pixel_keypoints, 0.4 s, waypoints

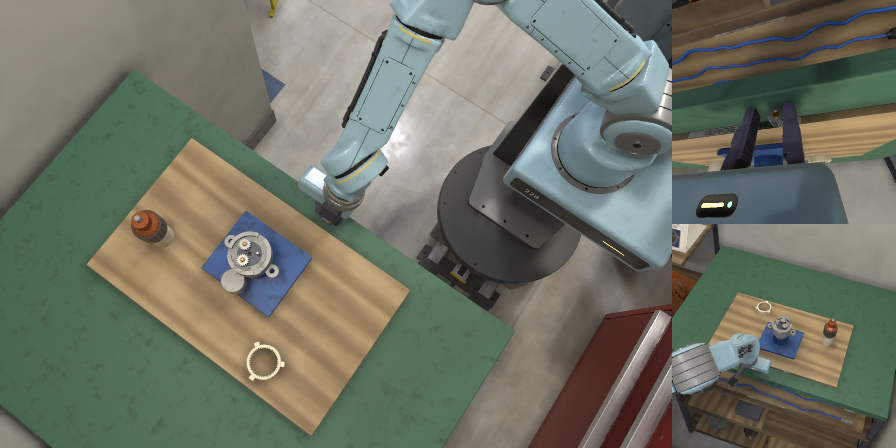R -2 -12 992, -15 43 89, 82 55 -13, 28. Base. Camera 975, 0 -24 -97

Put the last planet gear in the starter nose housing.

R509441500494484498503494502 B500500500
